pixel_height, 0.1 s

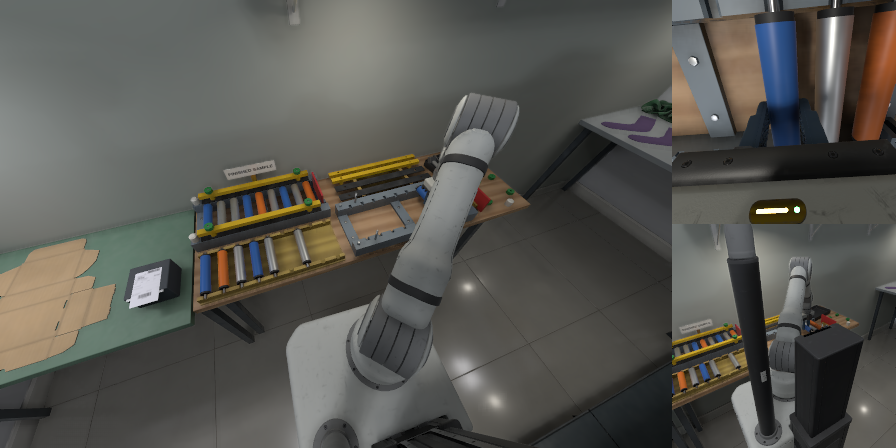R 386 681 641, 0 100 0, 94 0 33, 31. Base. Camera 740, 0 79 61, 100 0 0

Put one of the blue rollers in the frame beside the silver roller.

R428203043500500500490
